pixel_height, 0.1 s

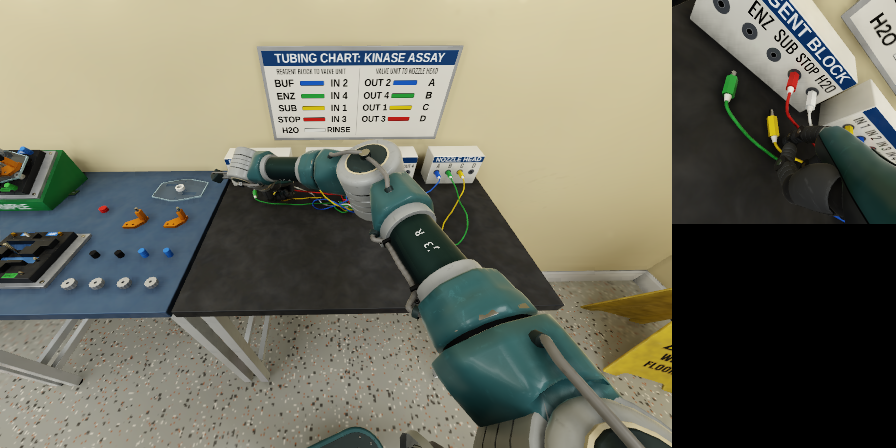R -169 517 566, 16 98 -9, 15 7 99, 0, tips 33 78 94, 28 110 121, 5 40 64, -10 37 59, -22 37 54. Base. Head -20 46. Camera 540, 0 72 69, 100 0 0

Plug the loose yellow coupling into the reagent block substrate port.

R281208017t500500501i500499500m500500500r500500501l500500500 B500500500
